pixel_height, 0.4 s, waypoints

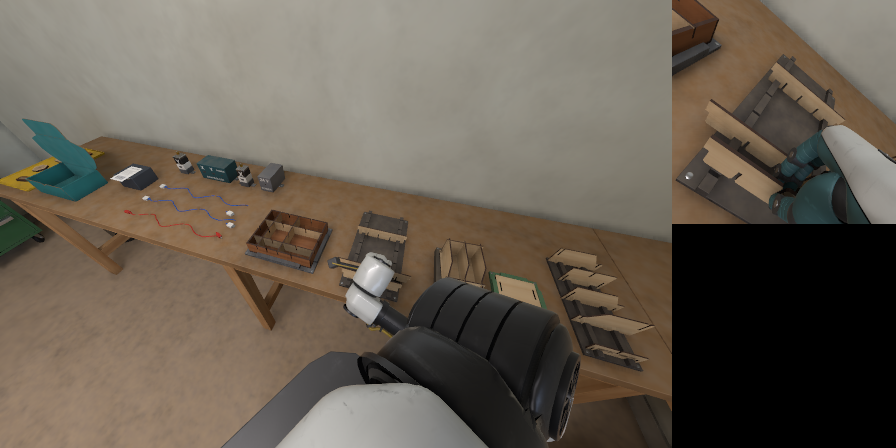R 102 634 368, 1 100 0, 30 0 95, 0, tips 15 40 124, 23 54 125, 6 54 125, -10 40 62, -21 40 56. Base. Head -42 46. Camera 704, 0 72 69, 100 0 0

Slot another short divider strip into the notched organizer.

R363266111499483499500t502513495i499493497m500492496r500500496l500500498 B500500500 E500500
